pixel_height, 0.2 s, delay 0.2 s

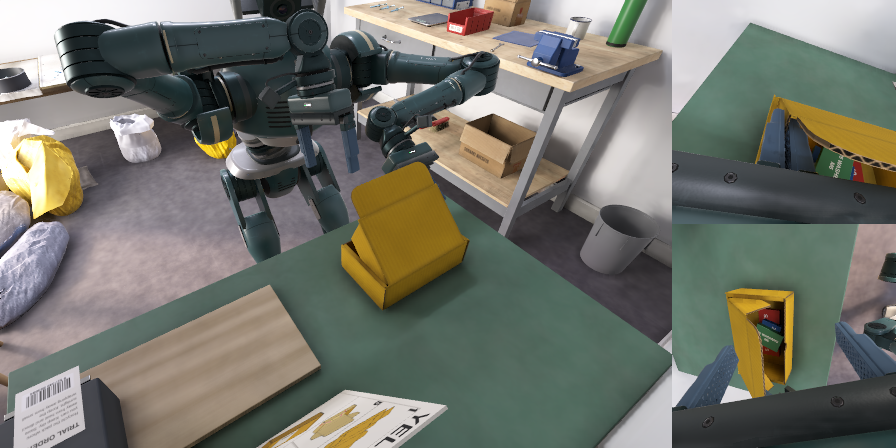R -14 354 560, 17 95 -26, -70 30 64, 100. L 201 460 588, 52 42 -74, -80 -6 -59, 2. Base. Camera 580, -1 67 74, 100 1 0

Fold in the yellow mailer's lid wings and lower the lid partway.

R369152219516525502500 L437198120500500501498 B500500500
